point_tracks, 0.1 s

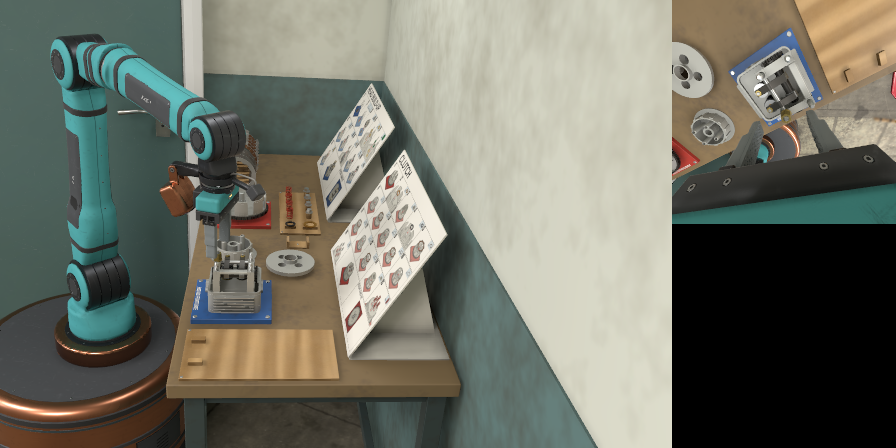R -232 38 1360, -7 89 45, -21 43 -88, 61. Camera 776, 7 -90 -44
0: (217.0, 186.8, 1.305)
1: (224.6, 233.2, 1.395)
2: (209.8, 251.9, 1.324)

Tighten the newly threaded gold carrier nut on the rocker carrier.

0: (226.5, 171.9, 1.313)
1: (227.1, 219.2, 1.402)
2: (225.7, 237.7, 1.330)
